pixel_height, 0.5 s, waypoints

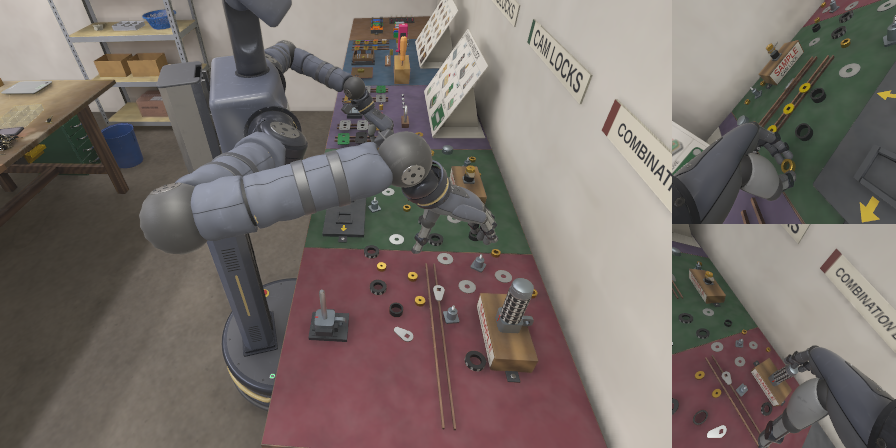R 171 480 496, 0 100 0, 95 0 32, 96, tips 15 -12 123, 21 106 124, 4 106 125, -13 107 122, -28 104 102. L 121 726 1226, 0 100 0, -89 0 46, 15, tips 15 -33 124, 24 -62 125, 6 -63 125, -10 -41 58, -21 -40 52. Camera 753, -3 66 75, 100 5 0

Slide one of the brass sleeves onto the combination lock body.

R447238274t500500500r500500500 L384143080500500500485t500495498i500502499m500504499r499500500l500500500
